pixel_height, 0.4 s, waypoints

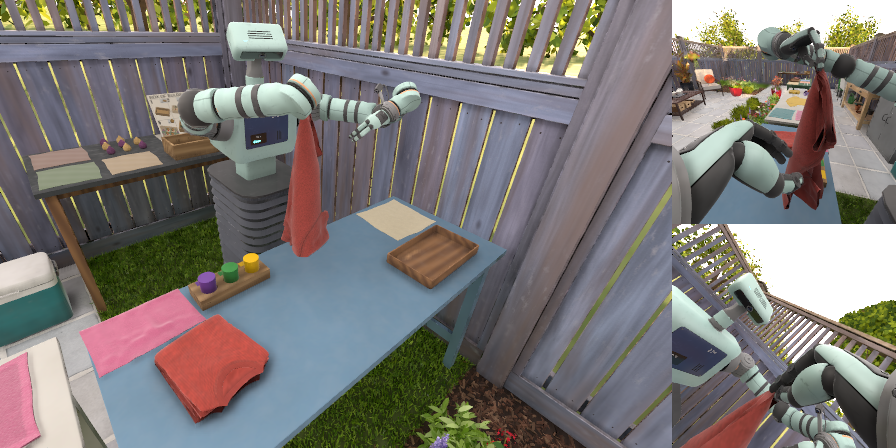R -76 204 935, 3 70 71, 3 -71 70, 0, tips 9 36 104, 18 37 104, 2 43 108. L 71 312 1025, -71 68 17, 26 4 96, 23, tips 13 -22 104, 18 -57 105, 4 -58 105. Base. Camera 775, 2 53 85, 100 -4 0

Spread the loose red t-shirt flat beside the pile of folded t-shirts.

R304102571t508527486i497484491m502485491 L348139450506484527501t500501501i500499500m500500500 B500500500
